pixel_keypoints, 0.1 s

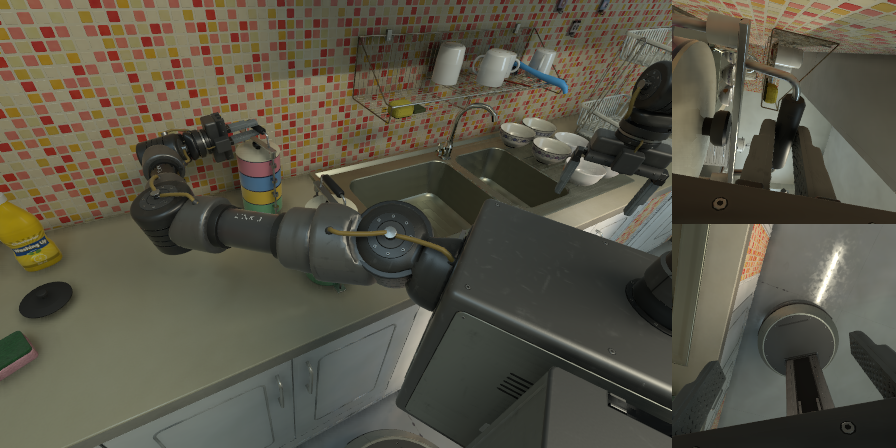R 502 -52 646, -7 75 66, 86 38 -34, 110. L -219 -254 878, 85 -38 36, -1 -70 -72, 17. Base. Camera 678, 7 -75 -66

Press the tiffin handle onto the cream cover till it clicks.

R797376499720442499795477499 L372375499415341491419370506 B500500500
